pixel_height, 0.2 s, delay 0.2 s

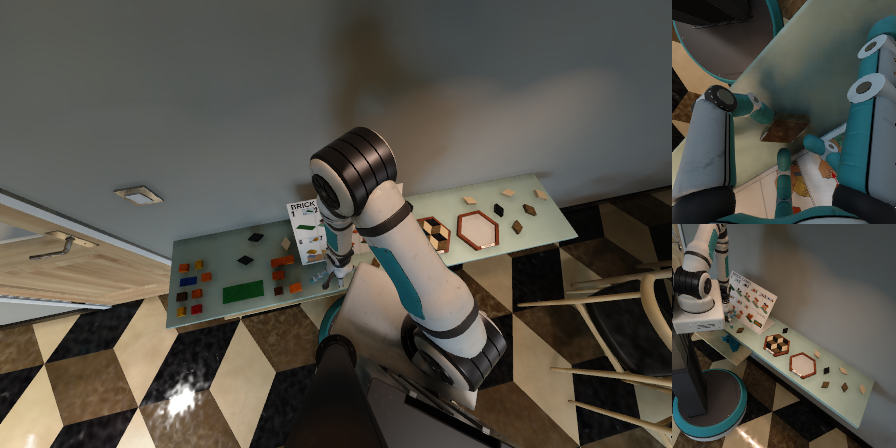R 14 919 212, 0 100 0, -11 0 99, 48, tips 0 -32 132, 112 -36 130, 19 26 132, -19 26 132, -112 -36 130. Base. Camera 937, 0 91 41, 100 0 0

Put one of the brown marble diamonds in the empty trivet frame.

R338269013500501500499t500501500i501500499m499499500r501499500l499500499
